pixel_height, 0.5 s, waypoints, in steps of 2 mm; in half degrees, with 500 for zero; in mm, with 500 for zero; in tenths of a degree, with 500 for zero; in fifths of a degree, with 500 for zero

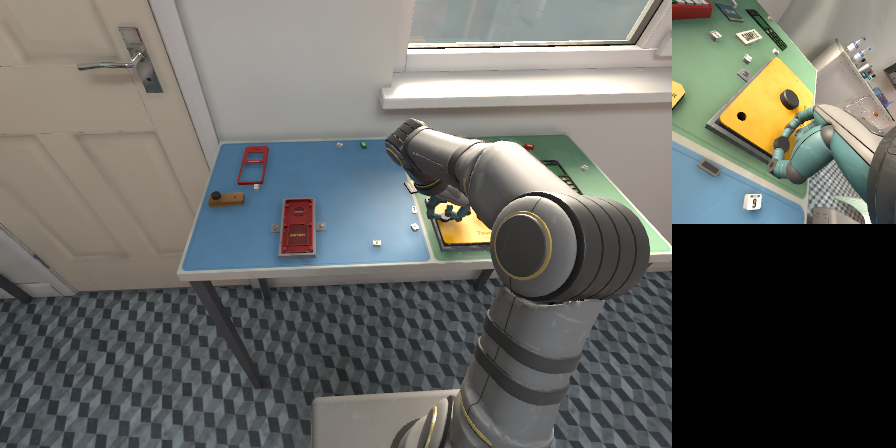R 226 503 462, -1 100 1, 99 1 -12, 7, tips 14 25 91, 17 52 91, 5 38 53. Base. Head -3 48. Camera 1326, 0 74 67, 100 0 0

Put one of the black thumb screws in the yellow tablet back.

R442220411499635499493t503510496i500491496m500500501 B500500500 E499500
